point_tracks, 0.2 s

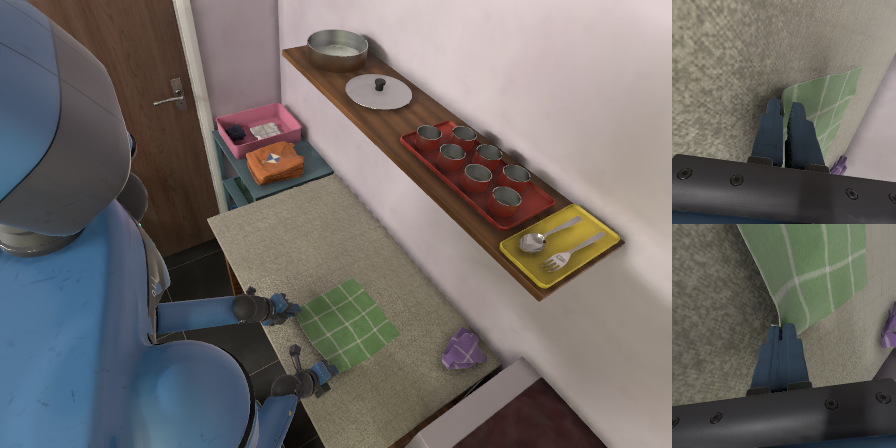R -10 426 1119, 48 11 87, 67 -69 -28, 2. L -132 276 1238, 55 20 81, 64 -73 -25, 10. Base. Camera 1147, 7 -66 -75
0: (309.2, 379.8, 1.015)
1: (329.0, 372.1, 1.122)
2: (334.0, 367.8, 1.116)
10: (267.9, 308.4, 1.141)
11: (296.6, 306.1, 1.234)
12: (291.0, 312.3, 1.242)
base: (0.000, 0.000, 0.000)

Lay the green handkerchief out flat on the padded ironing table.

0: (309.1, 379.9, 1.013)
1: (327.0, 373.6, 1.123)
2: (335.6, 365.9, 1.112)
10: (267.2, 308.3, 1.139)
11: (296.8, 305.0, 1.232)
12: (289.6, 313.0, 1.241)
